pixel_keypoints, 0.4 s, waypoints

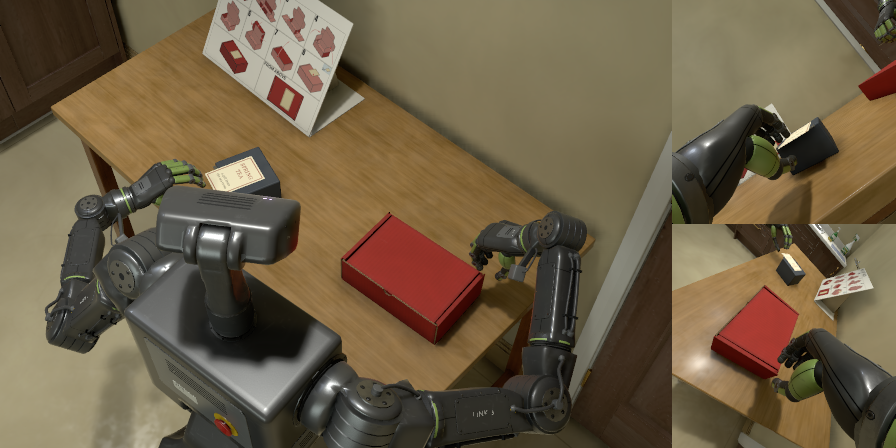R 298 87 1610, 1 60 80, -76 -52 40, 25, tips 14 27 124, 21 67 125, 4 67 125, -12 68 122, -27 70 109. L -312 -75 1840, 74 5 67, -50 71 50, 30, tips 15 -25 124, 21 -69 125, 4 -69 125, -12 -70 122, -28 -72 109. Base. Camera 1497, -1 -60 -80

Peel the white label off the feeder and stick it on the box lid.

R661511500663576499642556501t500500500i500500500m500500500r500500500l500500500 L321435502364452501373432503t500500499l500501500 B500500500
